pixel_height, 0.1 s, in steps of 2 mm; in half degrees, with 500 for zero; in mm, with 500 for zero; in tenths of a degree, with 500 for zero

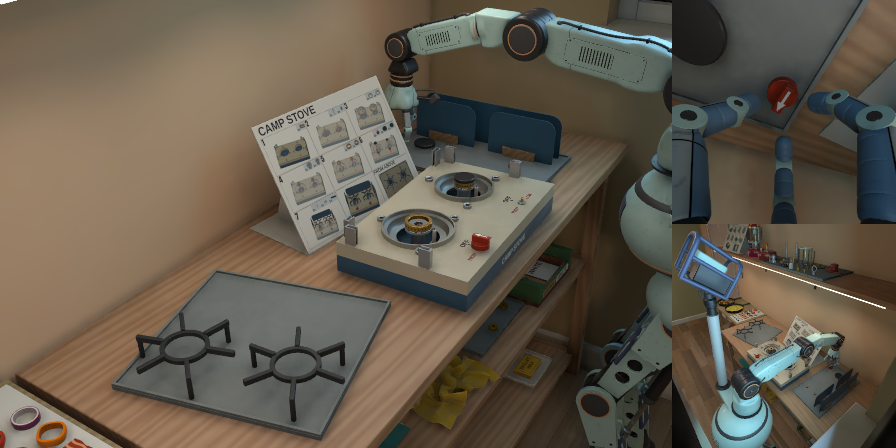R 135 826 1921, -5 100 -1, -65 -4 -76, 48, tips 0 -32 146, 28 16 146, -28 16 146. Base. Camera 1714, -2 49 87, 100 4 0

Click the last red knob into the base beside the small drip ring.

R397144432500500500500t500500500i500500500m500500500 B500500500
